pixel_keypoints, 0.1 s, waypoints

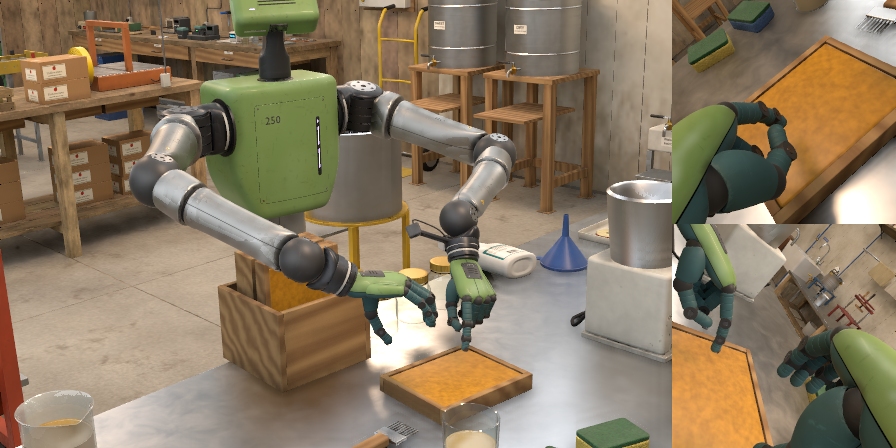R 119 173 1559, 43 86 29, 89 -46 4, 60, tips 15 9 124, 21 84 126, 4 84 126, -13 84 121, -27 87 109. L 223 204 1721, -18 96 22, -34 -27 90, 0, tips 33 -78 94, 29 -110 122, 5 -40 64, -10 -38 59, -22 -37 55. Camera 1626, -4 -95 -30

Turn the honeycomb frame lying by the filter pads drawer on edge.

R553609499561713501602687494t500501500i500500500m500500500r500500500l500500500 L646566512627653508635659510t500500500i500500500m500501501r500500500l500500501
